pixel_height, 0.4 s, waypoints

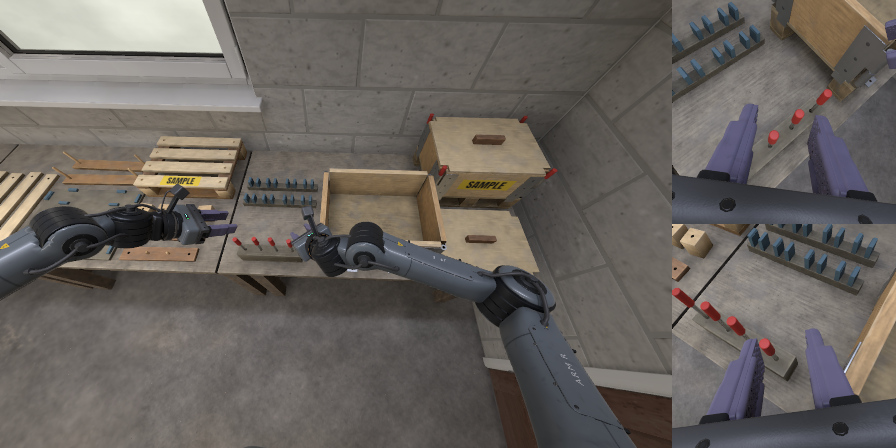R -102 594 287, -45 67 59, 79 0 61, 36. L -304 549 299, 55 71 44, 63 0 -78, 44. Base. Head 6 62. Camera 866, 0 88 47, 100 0 0

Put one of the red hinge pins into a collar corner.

R288238217500500500500 L226221318500499500500 B500500500 E505500
